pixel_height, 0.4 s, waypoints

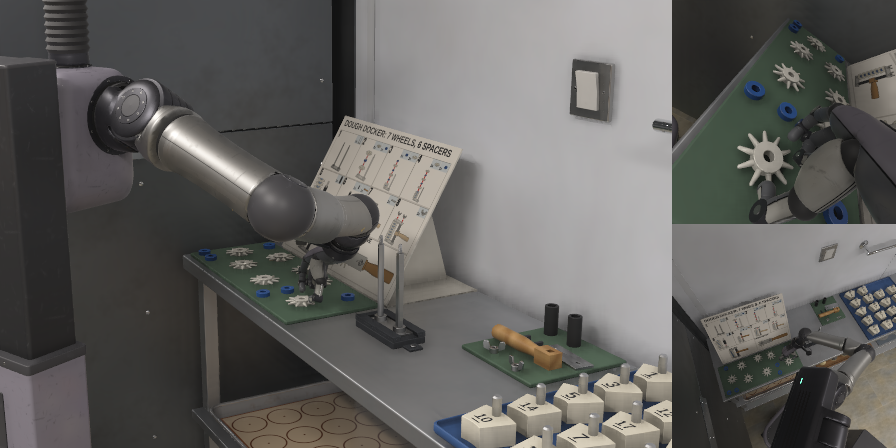R -53 576 1662, -26 96 -9, -31 1 95, 31, tips 13 10 91, 13 70 92, 5 37 62, -9 34 55. Base. Camera 593, 0 26 97, 100 0 0

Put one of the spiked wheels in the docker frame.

R305303007499501500501t499500500m500500500r500500500 B500500500
